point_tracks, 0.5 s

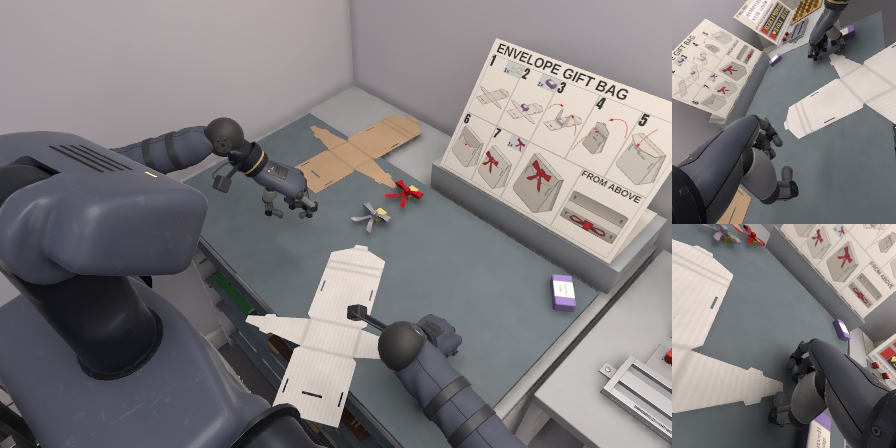R 165 243 918, 7 68 73, 63 -59 50, 22, tips 17 21 107, 16 73 108, 6 43 74, -10 40 65, -22 40 57. L -93 -13 1039, 8 68 72, -99 -5 15, 19, tips 16 -23 107, 17 -71 108, 6 -44 74, -10 -40 66, -21 -39 60. Base. Camera 1652, -7 -69 -72
0: (428.0, 318.5, 0.831)
1: (417.5, 362.0, 0.907)
2: (429.8, 345.5, 0.929)
3: (0.017, 0.021, 0.107)
4: (0.016, 0.073, 0.108)
5: (0.006, 0.043, 0.074)
6: (-0.010, 0.040, 0.065)
7: (-0.022, 0.040, 0.057)
10: (282.2, 173.6, 0.952)
11: (281.8, 216.4, 1.042)
12: (300.0, 217.2, 1.036)
13: (0.016, -0.023, 0.107)
14: (0.017, -0.071, 0.108)
15: (0.006, -0.044, 0.074)
16: (-0.010, -0.040, 0.066)
17: (-0.021, -0.039, 0.060)
base: (0.000, 0.000, 0.000)

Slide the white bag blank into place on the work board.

0: (424.7, 313.4, 0.819)
1: (416.2, 357.6, 0.895)
2: (424.9, 341.6, 0.916)
3: (0.017, 0.025, 0.106)
4: (0.017, 0.069, 0.107)
5: (0.006, 0.043, 0.072)
6: (-0.010, 0.040, 0.064)
7: (-0.021, 0.039, 0.058)
10: (282.2, 173.6, 0.952)
11: (281.8, 216.4, 1.042)
12: (300.1, 217.2, 1.036)
13: (0.017, -0.022, 0.106)
14: (0.016, -0.071, 0.107)
15: (0.006, -0.044, 0.075)
